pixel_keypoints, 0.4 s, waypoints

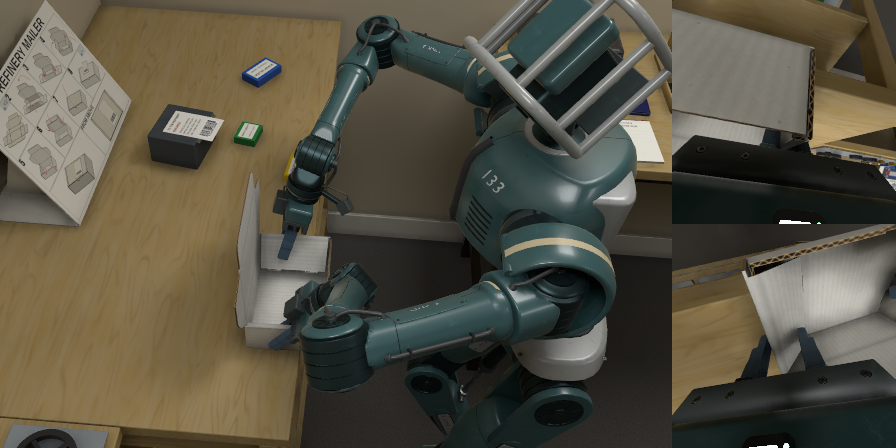R -100 43 1543, -30 80 53, 1 55 -83, 38. L -105 206 1416, -64 50 58, -6 72 -69, 9. Base. Camera 2050, 3 -69 -72

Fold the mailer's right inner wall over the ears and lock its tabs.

R471477500450527504447554510 L485635504443687506445670504 B500500500
